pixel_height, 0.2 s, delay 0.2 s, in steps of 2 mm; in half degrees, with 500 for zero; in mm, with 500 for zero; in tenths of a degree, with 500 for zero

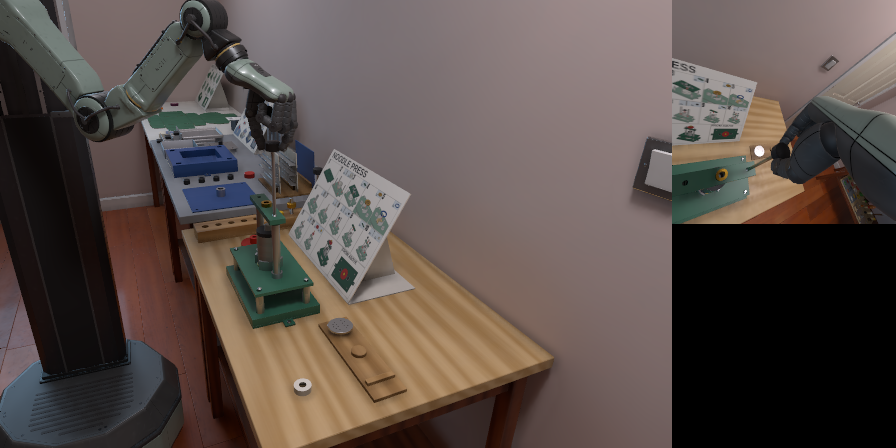R -123 242 953, 1 100 -5, 97 -2 -24, 14, tips 19 33 149, 20 78 150, 8 54 76, -14 52 67. Base. Camera 1397, 1 40 91, 100 -3 0

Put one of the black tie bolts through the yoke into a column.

R272145574500477500486t501514497i502485496m500500500r500500500 B500500500
